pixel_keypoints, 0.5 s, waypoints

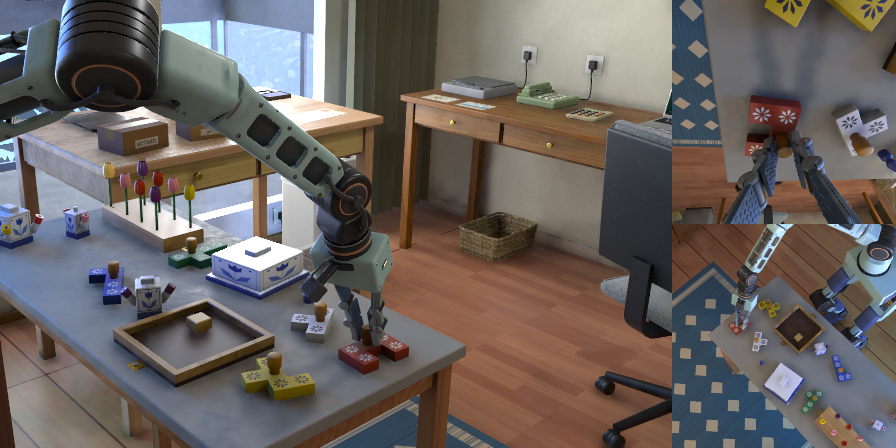R 46 157 1186, 16 72 67, -91 -16 39, 19. Camera 602, 2 -94 -35

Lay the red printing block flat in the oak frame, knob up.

R512550496532635499520631493
